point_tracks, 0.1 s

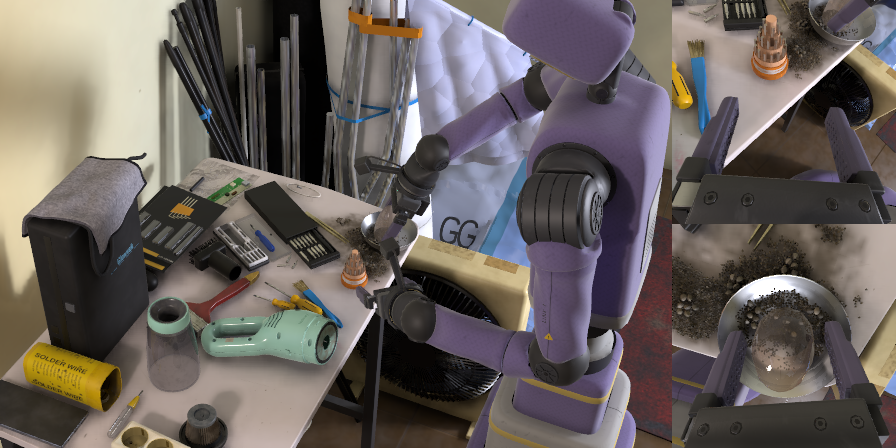R 94 2 1966, -42 70 58, -1 -64 77, 61. L 79 106 1785, -28 -21 94, 95 -18 25, 68. Camera 1978, 3 -76 -65
0: (417.1, 176.2, 1.897)
1: (387.6, 238.5, 1.935)
2: (385.8, 209.9, 1.998)
10: (407.7, 308.1, 1.672)
11: (407.7, 282.5, 1.795)
12: (357.5, 292.6, 1.774)

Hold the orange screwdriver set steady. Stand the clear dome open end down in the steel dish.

0: (424.7, 165.1, 1.880)
1: (394.6, 228.7, 1.917)
2: (392.4, 198.9, 1.982)
10: (407.9, 308.2, 1.672)
11: (407.9, 282.5, 1.795)
12: (357.6, 292.7, 1.774)
